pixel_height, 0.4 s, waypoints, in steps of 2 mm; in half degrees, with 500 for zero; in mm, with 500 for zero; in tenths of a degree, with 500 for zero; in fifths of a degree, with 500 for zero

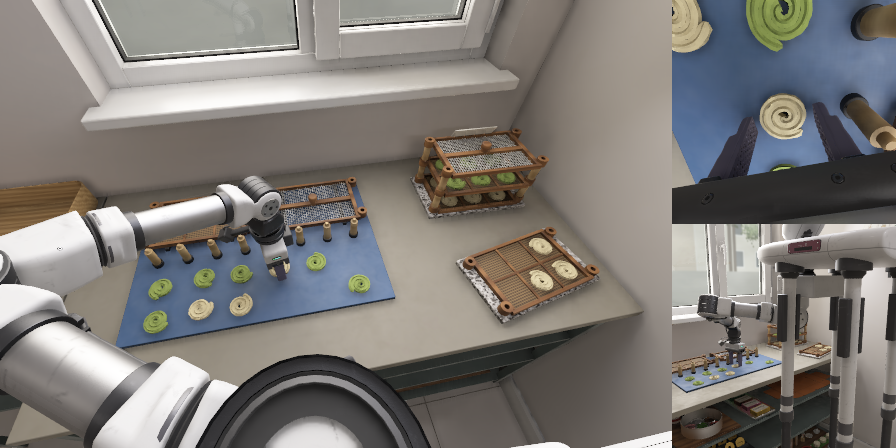R -138 610 381, 1 100 0, -37 0 93, 57. Base. Head -10 50. Camera 1402, 0 77 64, 100 0 0

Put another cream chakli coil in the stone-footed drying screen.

R278265392500500500485 B500500500
